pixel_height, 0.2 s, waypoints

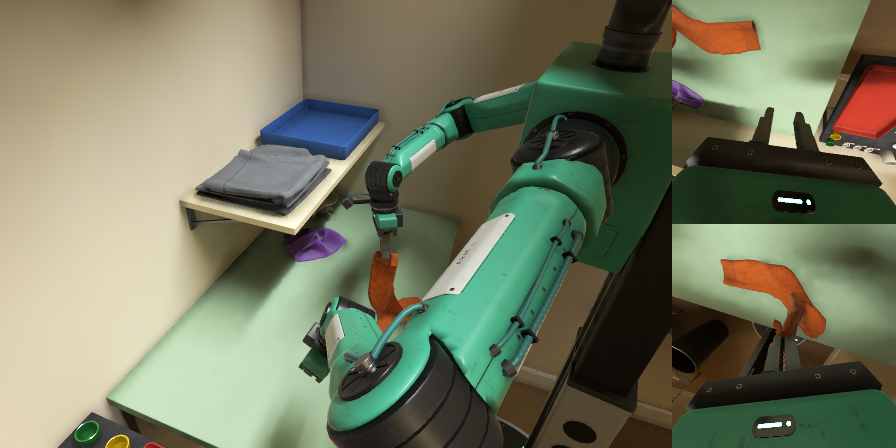R 140 705 901, 8 98 -19, -5 20 98, 4. L -27 703 552, -27 90 35, -52 17 -84, 30. Base. Camera 953, 1 56 83, 100 -2 0

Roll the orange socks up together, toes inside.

R382254243500503501501 L315361250 B500500500
